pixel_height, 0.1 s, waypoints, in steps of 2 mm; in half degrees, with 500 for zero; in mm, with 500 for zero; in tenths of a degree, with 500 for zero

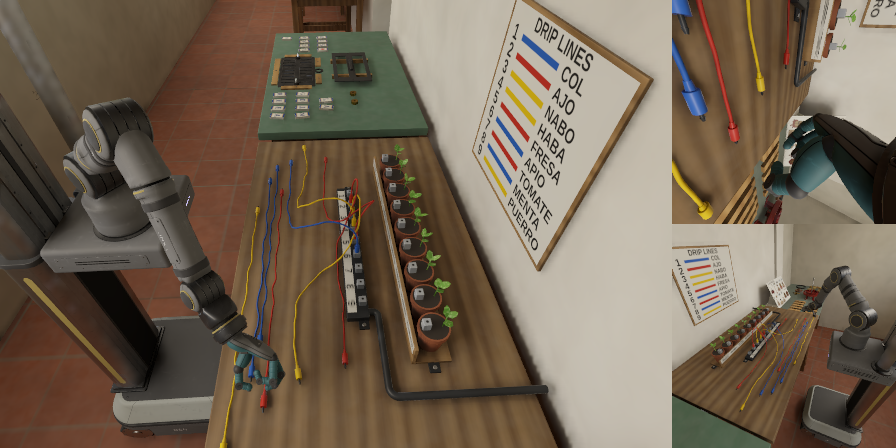R -147 715 285, -1 64 -77, 100 7 4, 12, tips 15 22 90, 14 57 91, 5 37 63. Base. Camera 1613, 0 70 71, 100 0 0

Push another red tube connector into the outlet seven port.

R258393441500499499501t499499500i500501500m500500499 B500499500
